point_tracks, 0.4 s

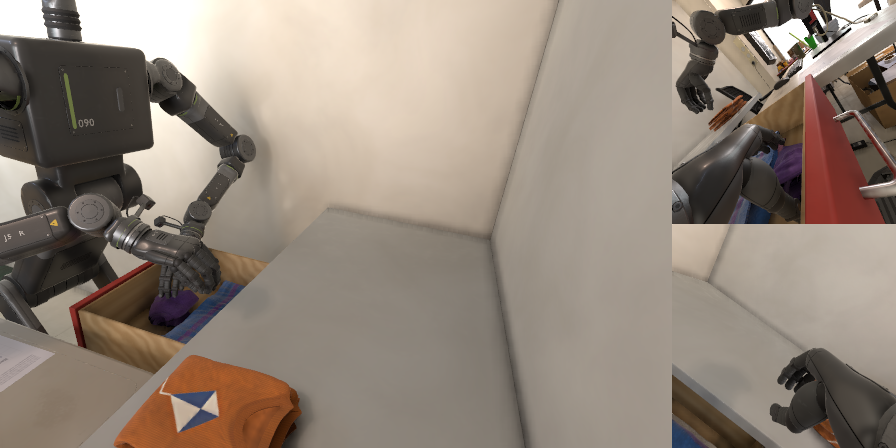R -257 115 710, 36 84 41, 93 -26 -27, 28, tips 15 25 124, 21 68 125, 4 68 125, -12 69 121, -28 71 109. L -439 172 982, -8 100 4, -3 -4 100, 93, tips 15 7 124, 21 -101 126, 4 -101 126, -13 -101 122, -28 -101 104. Base. Camera 1304, 9 -91 -40
0: (169.9, 230.8, 0.662)
1: (192.9, 284.7, 0.717)
2: (213.3, 279.4, 0.704)
3: (0.015, 0.025, 0.124)
4: (0.021, 0.068, 0.125)
5: (0.004, 0.068, 0.125)
6: (-0.012, 0.069, 0.121)
7: (-0.028, 0.071, 0.109)
10: (175.1, 242.6, 0.977)
11: (180.4, 282.5, 1.038)
12: (162.8, 291.7, 0.926)
13: (0.015, 0.007, 0.124)
14: (0.021, -0.101, 0.126)
15: (0.004, -0.101, 0.126)
16: (-0.013, -0.101, 0.122)
17: (-0.028, -0.101, 0.104)
base: (0.000, 0.000, 0.000)

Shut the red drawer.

0: (169.9, 230.9, 0.661)
1: (192.9, 284.8, 0.717)
2: (213.3, 279.5, 0.704)
10: (176.2, 233.6, 0.973)
11: (181.0, 274.1, 1.034)
12: (165.6, 282.4, 0.923)
13: (0.015, 0.005, 0.124)
14: (0.021, -0.099, 0.126)
15: (0.004, -0.100, 0.126)
16: (-0.013, -0.099, 0.122)
17: (-0.028, -0.100, 0.105)
